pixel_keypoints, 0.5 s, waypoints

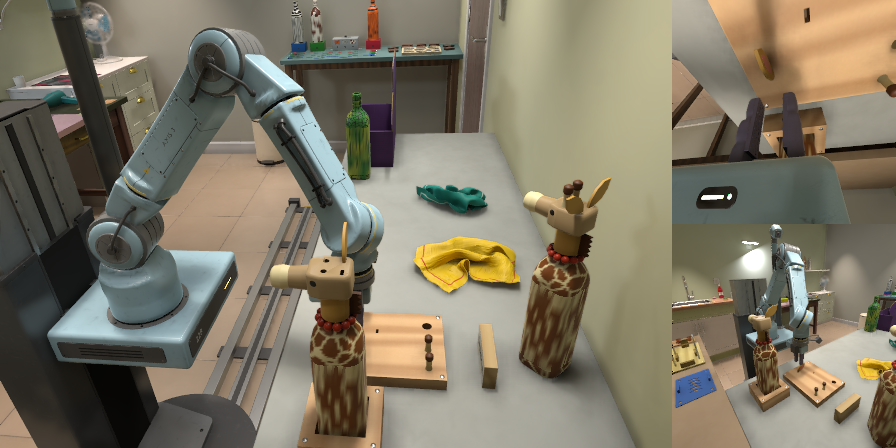R 36 173 868, 5 87 49, 99 2 -14, 22. Camera 666, -6 -87 -49

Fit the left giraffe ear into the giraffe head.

R510586541504663537522665539
